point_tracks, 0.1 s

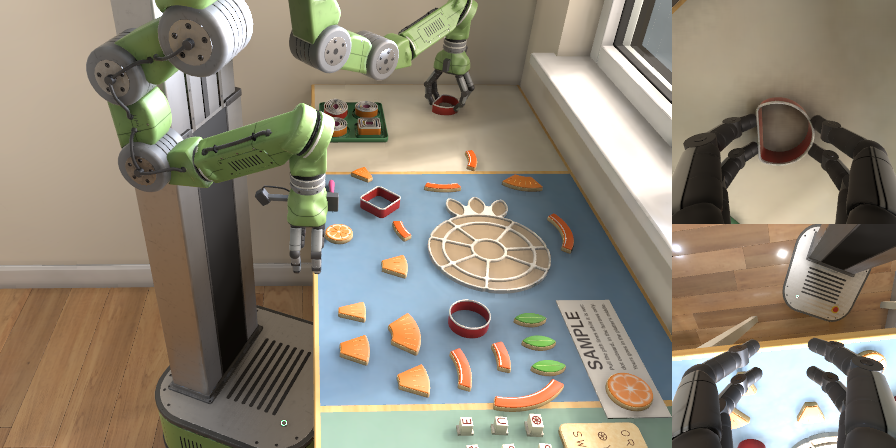R -50 56 1193, -2 80 59, 5 -59 80, 53, tips 18 -34 146, 18 35 146, -18 35 146, -18 -35 147. L 309 -342 1808, -2 80 59, 85 32 -41, 57, tips 19 37 147, 18 -36 147, -18 -36 147, -18 36 146. Base. Camera 825, 2 -80 -60
0: (306.9, 199.3, 1.121)
1: (305.8, 266.3, 1.163)
2: (309.2, 241.1, 1.222)
3: (0.018, -0.034, 0.146)
4: (0.018, 0.035, 0.146)
5: (-0.018, 0.035, 0.146)
6: (-0.018, -0.035, 0.147)
10: (451.5, 58.9, 1.737)
11: (459.0, 103.5, 1.793)
12: (433.3, 96.7, 1.824)
13: (0.019, 0.037, 0.147)
14: (0.018, -0.036, 0.147)
15: (-0.018, -0.036, 0.147)
16: (-0.018, 0.036, 0.146)
base: (0.000, 0.000, 0.000)

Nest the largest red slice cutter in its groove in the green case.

0: (306.8, 199.5, 1.121)
1: (305.8, 266.5, 1.163)
2: (309.2, 241.1, 1.222)
5: (-0.018, 0.034, 0.146)
6: (-0.018, -0.034, 0.147)
10: (452.2, 54.6, 1.729)
11: (457.1, 99.0, 1.788)
12: (436.3, 93.4, 1.813)
13: (0.019, 0.034, 0.146)
14: (0.018, -0.034, 0.146)
15: (-0.018, -0.033, 0.146)
16: (-0.018, 0.032, 0.146)
